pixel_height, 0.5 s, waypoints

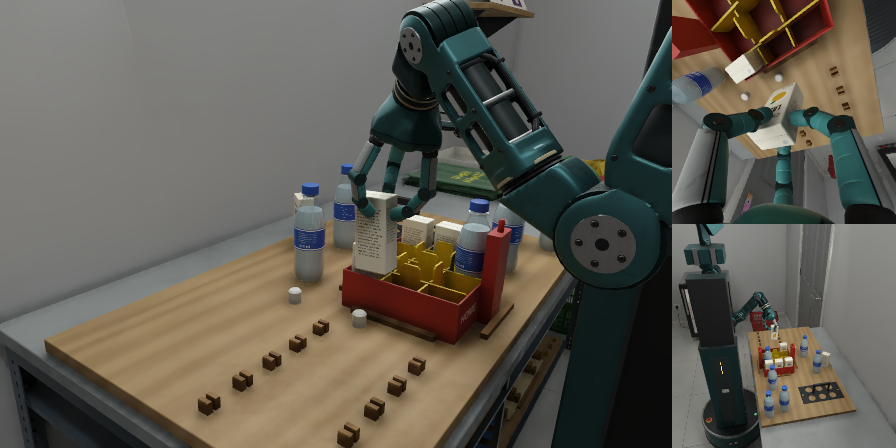R 75 206 676, -17 98 10, -9 9 -99, 27, tips 0 -24 151, 14 8 149, -22 13 151. Base. Camera 434, 1 32 95, 100 -3 0

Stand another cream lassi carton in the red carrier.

R416204216501501500486t499532481i475486483m536473468 B501500500
